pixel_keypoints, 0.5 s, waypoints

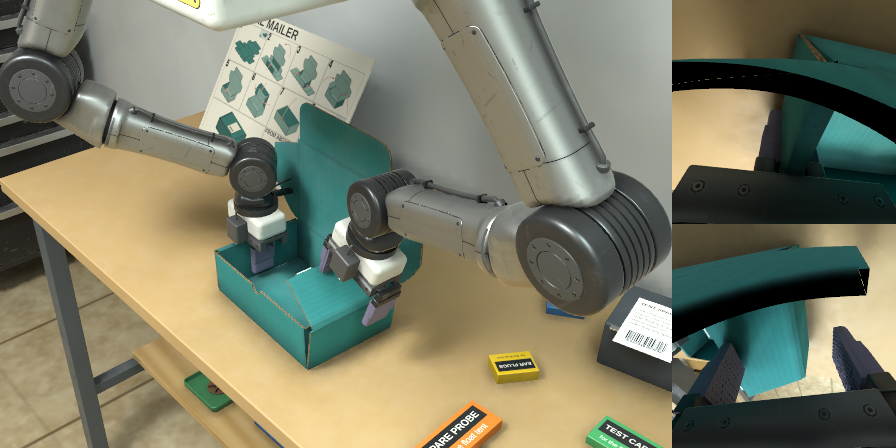R 25 87 1099, -21 65 73, 58 68 -44, 91. L -126 59 1310, 0 84 54, 62 42 -66, 9. Base. Camera 773, 0 -85 -53

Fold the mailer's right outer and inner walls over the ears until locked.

R520526543487583533524644538 L419464502426561505419552500 B500500501
